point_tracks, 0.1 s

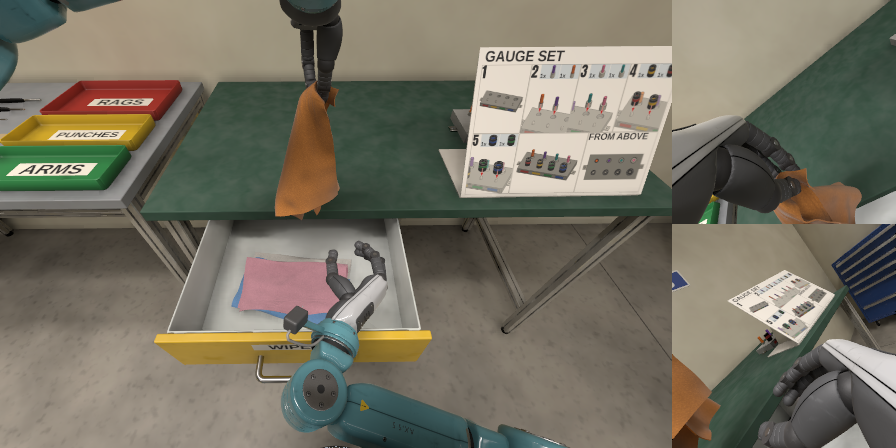R 20 50 493, -27 -61 74, 96 -21 18, 30, tips 15 24 124, 21 69 125, 4 69 125. L -21 -184 403, 0 66 75, 21 73 -65, 0, tips 17 -45 123, 25 -58 126, 4 -52 123. Base. Head 0 49. Camera 1311, 0 -66 -75
0: (372.3, 310.8, 0.404)
1: (332.4, 255.4, 0.488)
2: (360.2, 248.8, 0.497)
3: (0.015, 0.024, 0.124)
4: (0.021, 0.069, 0.125)
5: (0.004, 0.069, 0.125)
10: (315.8, -19.0, 0.313)
11: (321.6, 94.8, 0.397)
12: (319.0, 88.5, 0.410)
13: (0.017, -0.045, 0.123)
14: (0.025, -0.058, 0.126)
15: (0.004, -0.052, 0.123)
base: (0.000, 0.000, 0.000)
head: (0.000, 0.850)

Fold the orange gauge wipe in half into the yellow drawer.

0: (370.6, 311.8, 0.403)
1: (331.1, 255.7, 0.488)
2: (359.2, 249.3, 0.497)
5: (0.004, 0.070, 0.125)
10: (317.7, -17.0, 0.316)
11: (324.2, 95.4, 0.400)
12: (319.4, 89.4, 0.412)
13: (0.018, -0.067, 0.112)
14: (0.020, -0.037, 0.117)
15: (0.005, -0.048, 0.121)
